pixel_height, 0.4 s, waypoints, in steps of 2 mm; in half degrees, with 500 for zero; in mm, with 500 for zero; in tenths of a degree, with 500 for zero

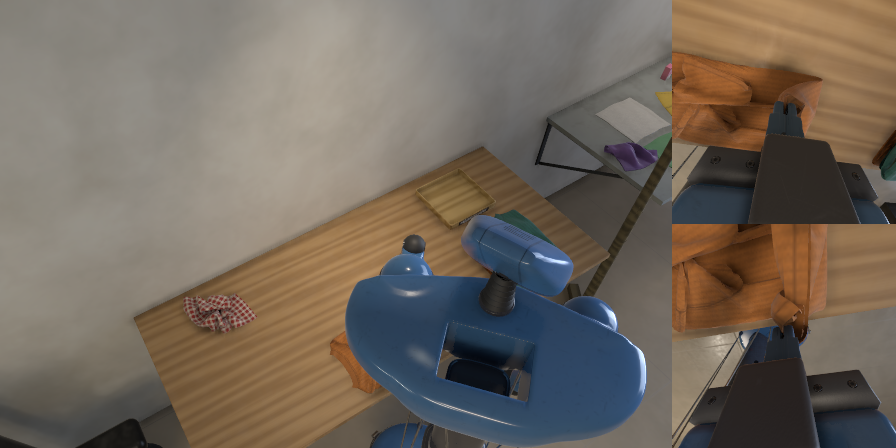R 308 1758 1008, -5 99 9, 85 0 53, 3. L 203 1759 1202, -6 99 9, 84 0 54, 4. Base. Camera 2741, -2 77 64, 100 3 0

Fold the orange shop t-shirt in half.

R439322492499500500503 L405276492499500500496 B435554502
